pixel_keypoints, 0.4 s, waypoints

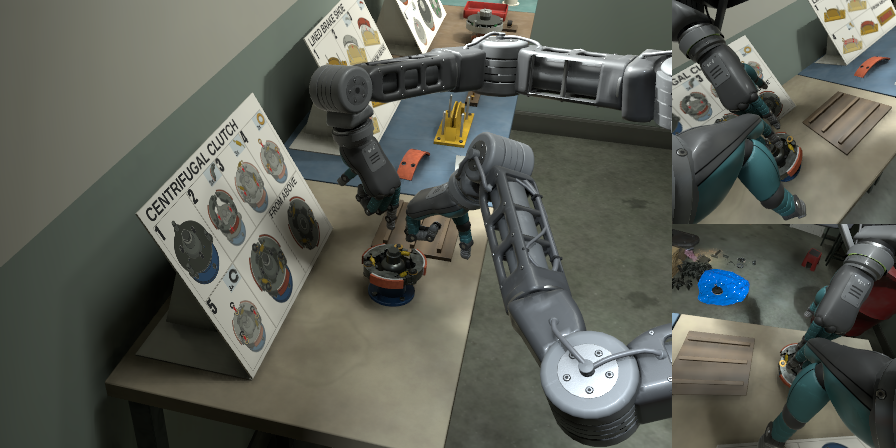R 54 -36 1279, -19 56 81, 71 65 -28, 70, tips 15 -13 123, 15 102 125, 6 44 74, -10 40 66. L 163 31 1220, 10 78 62, 85 25 -46, 56, tips 15 2 124, 15 -95 125, 6 -43 74, -10 -40 66. Base. Camera 802, 1 -84 -55

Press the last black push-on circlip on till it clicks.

R552427489505462482549507499t500500500i500503499m500500500r500500500 L594445510617543508577526507t500500500i500500500m500500500r500500500 B500500500
